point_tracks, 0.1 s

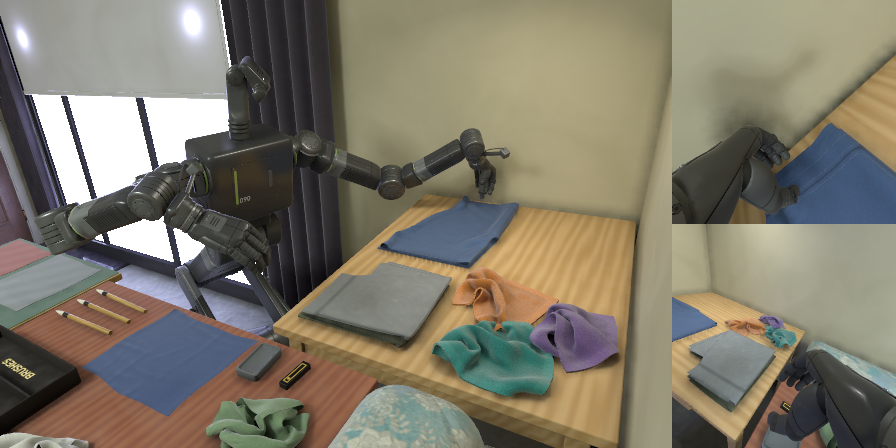R -169 68 934, 34 68 64, 90 -3 -44, 45, tips 15 17 124, 21 77 125, 4 77 125, -13 77 122, -28 79 109. L 522 -108 1611, 5 93 37, -63 32 -71, 37, tips 15 -21 125, 21 -72 126, 4 -72 125, -13 -73 121, -28 -75 109. Base. Camera 1413, -7 -92 -40
0: (221.6, 215.4, 0.856)
1: (238.3, 256.6, 0.948)
2: (264.5, 256.7, 0.919)
3: (0.015, 0.017, 0.124)
4: (0.021, 0.077, 0.125)
5: (0.004, 0.077, 0.125)
6: (-0.013, 0.077, 0.122)
7: (-0.028, 0.079, 0.109)
10: (487.0, 158.2, 1.566)
11: (481.2, 194.1, 1.591)
12: (487.8, 189.7, 1.631)
13: (0.015, -0.021, 0.125)
14: (0.021, -0.072, 0.126)
15: (0.004, -0.072, 0.125)
16: (-0.013, -0.073, 0.121)
17: (-0.028, -0.075, 0.109)
base: (0.000, 0.000, 0.000)

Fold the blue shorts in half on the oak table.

0: (219.1, 216.5, 0.853)
1: (236.2, 257.6, 0.945)
2: (262.5, 257.7, 0.916)
4: (0.021, 0.076, 0.125)
5: (0.004, 0.076, 0.125)
10: (487.5, 158.7, 1.567)
11: (481.8, 194.6, 1.591)
12: (488.1, 190.2, 1.632)
13: (0.015, -0.020, 0.125)
16: (-0.013, -0.074, 0.121)
